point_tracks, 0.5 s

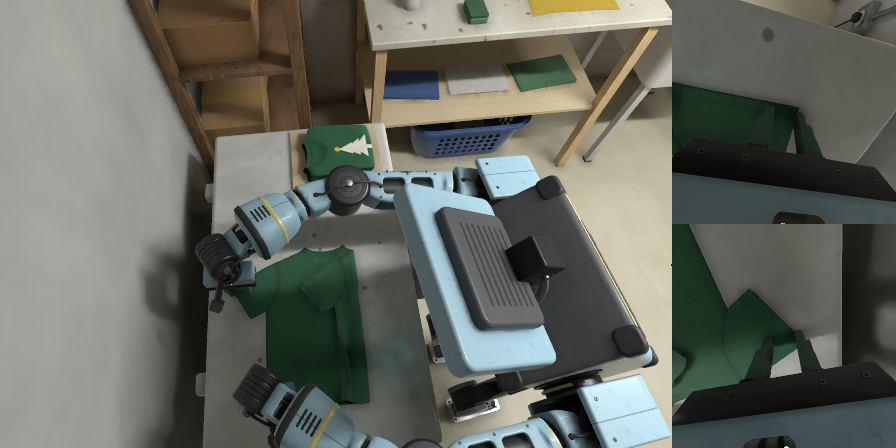R -238 164 1134, 3 47 88, -100 10 -1, 31. L -134 396 1007, 2 47 88, -100 9 -2, 28. Base. Camera 1940, -3 -48 -88
0: (226.9, 270.9, 1.029)
1: (248.9, 288.4, 1.135)
2: (228.3, 290.5, 1.134)
10: (265.2, 395.8, 0.901)
11: (262.7, 404.6, 1.006)
12: (284.8, 402.6, 1.007)
base: (0.000, 0.000, 0.000)

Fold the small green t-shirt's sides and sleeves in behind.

0: (227.8, 272.2, 1.035)
1: (249.6, 289.4, 1.141)
2: (229.2, 291.5, 1.140)
10: (265.6, 396.3, 0.907)
11: (263.1, 405.0, 1.012)
12: (285.0, 402.9, 1.013)
